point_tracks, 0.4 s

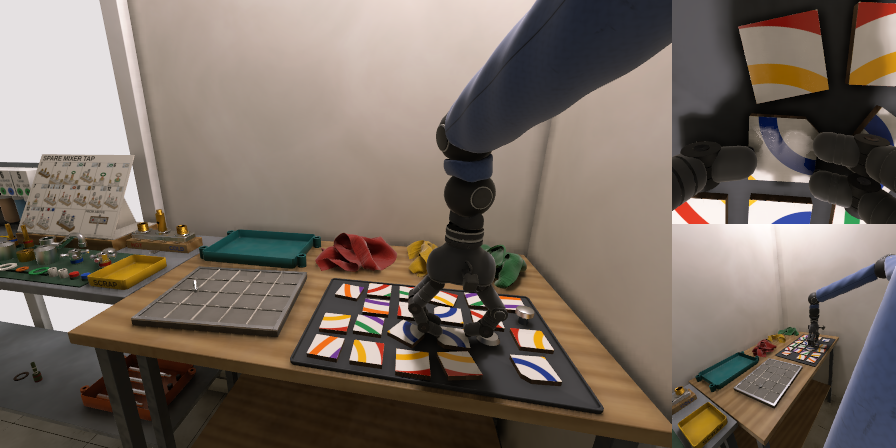R 218 201 587, 1 95 30, -97 -6 22, 38, tips 0 -31 159, 15 30 160, -15 30 160. Base. Camera 390, -1 -96 -29
0: (458.3, 272.5, 0.551)
1: (467.7, 332.8, 0.580)
2: (435.1, 328.5, 0.593)
3: (0.000, -0.031, 0.159)
4: (0.015, 0.030, 0.160)
5: (-0.015, 0.030, 0.160)
base: (0.000, 0.000, 0.000)

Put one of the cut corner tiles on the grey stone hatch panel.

0: (458.0, 274.2, 0.552)
1: (467.5, 334.3, 0.582)
2: (434.8, 329.9, 0.595)
4: (0.015, 0.029, 0.160)
5: (-0.015, 0.029, 0.160)
